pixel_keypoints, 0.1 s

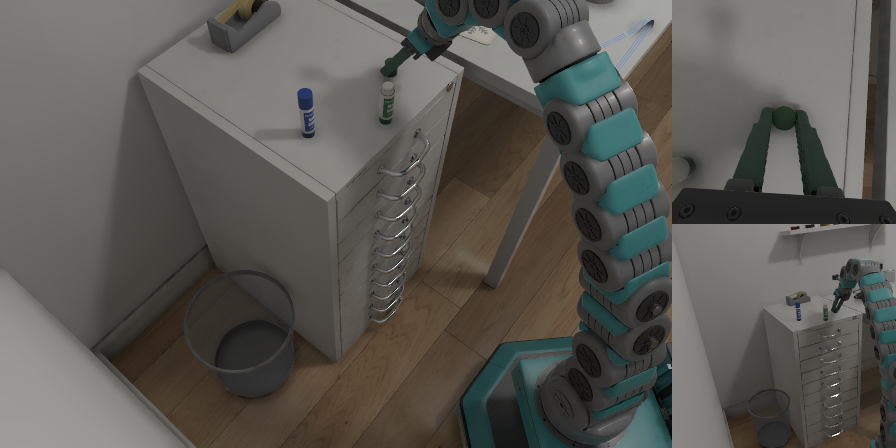R 104 -295 1070, -40 19 89, 61 -67 42, 24. Camera 1546, -2 -54 -84

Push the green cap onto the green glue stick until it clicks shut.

R591210491552263497558254488
